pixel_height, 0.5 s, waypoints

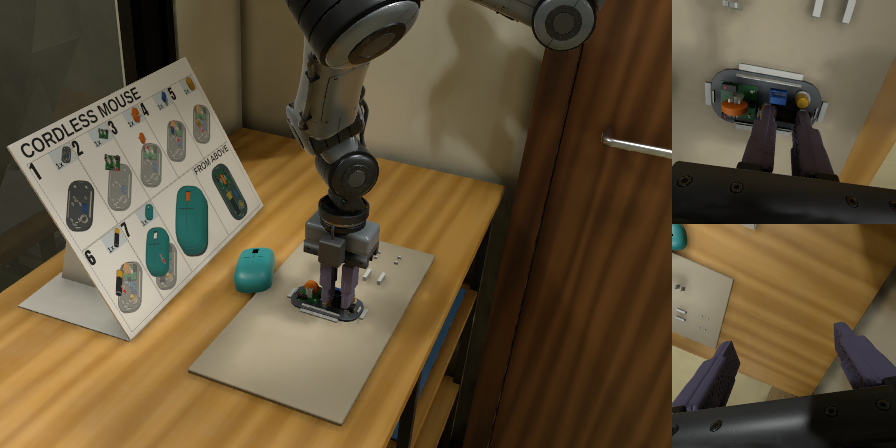R 47 360 1235, -8 99 -11, -18 10 98, 94. L 35 608 828, 0 100 1, 92 0 -39, 20. Base. Camera 646, 3 51 86, 100 -5 0

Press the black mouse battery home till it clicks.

R351045287500500500500 L336284055500499500540 B500500500
